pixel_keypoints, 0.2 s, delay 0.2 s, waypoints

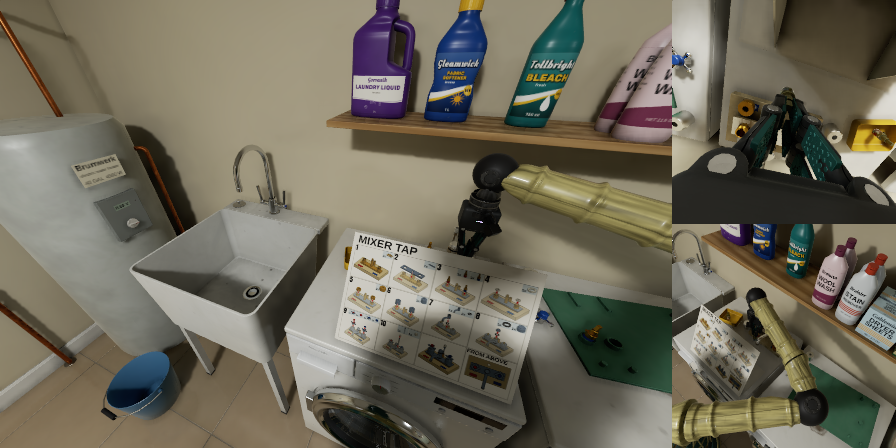R 359 77 656, 1 83 56, -93 -19 30, 7. Base. Camera 1476, 0 -83 -56

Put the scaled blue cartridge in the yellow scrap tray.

R578477588575529582568527577 B500500500
